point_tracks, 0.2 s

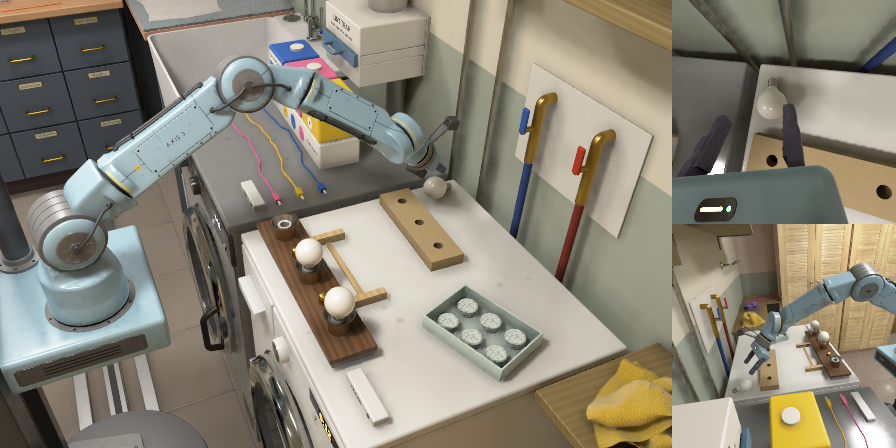R 231 -125 1425, 55 24 80, 66 46 -59, 64. Base. Camera 883, 0 -79 -61
0: (414.3, 149.4, 1.329)
1: (424.5, 159.6, 1.450)
2: (453.0, 174.9, 1.400)
base: (0.000, 0.000, 0.000)

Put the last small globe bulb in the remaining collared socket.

0: (413.0, 165.6, 1.353)
1: (423.2, 174.2, 1.474)
2: (451.2, 189.7, 1.424)
